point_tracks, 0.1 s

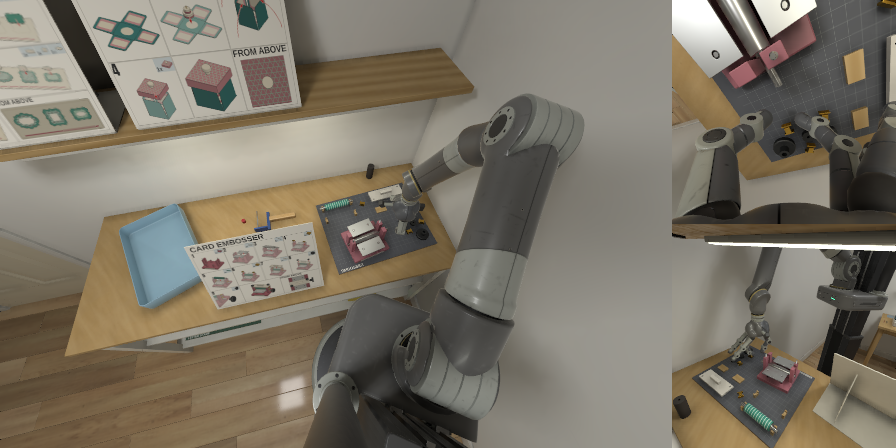R 263 -2 1012, 1 49 87, 13 -87 48, 30, tips 0 -28 176, 30 125 157, 0 25 178, -30 125 157. Base. Head 20 61. Camera 977, 0 -49 -87
0: (404.1, 207.0, 0.908)
1: (397.3, 227.8, 1.000)
2: (397.4, 217.6, 1.024)
3: (0.000, -0.028, 0.176)
4: (0.030, 0.125, 0.157)
5: (0.000, 0.025, 0.178)
6: (-0.030, 0.125, 0.157)
base: (0.000, 0.000, 0.000)
head: (0.353, 1.058)

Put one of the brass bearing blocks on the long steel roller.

0: (408.4, 207.5, 0.919)
1: (400.3, 228.0, 1.011)
2: (404.6, 218.9, 1.033)
6: (-0.030, 0.124, 0.158)
